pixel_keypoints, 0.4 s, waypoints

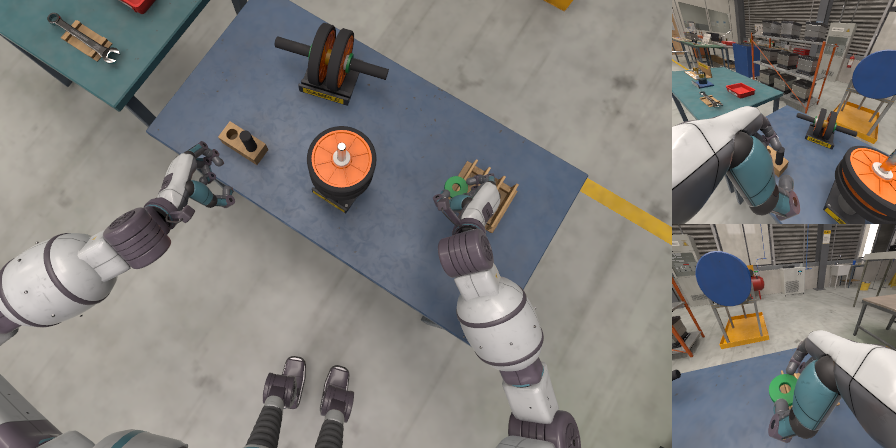R 292 -88 974, -24 -34 91, 89 -44 7, 29, tips 24 24 135, 25 92 136, 8 56 80. L -243 -105 891, 58 -7 81, 35 92 -17, 29, tips 24 -24 133, 24 -92 135, 8 -54 93. Camera 1154, -1 -18 -98

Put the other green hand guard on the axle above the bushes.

R622447460586436463596424463t501514496i501487496m500500500 L342426500394445499386412501t500500501i500500500m500500500
